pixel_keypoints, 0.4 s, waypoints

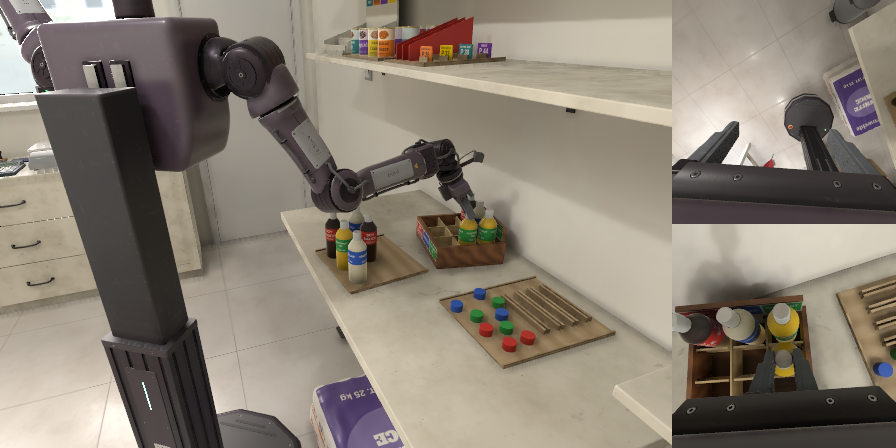R 383 -32 1203, 51 76 41, 9 42 -90, 21. L -562 -418 1276, 4 91 42, 96 8 -26, 110. Base. Camera 647, -4 -91 -42

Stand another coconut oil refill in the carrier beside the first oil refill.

R615433500628477506635488494 L307231500 B500500500
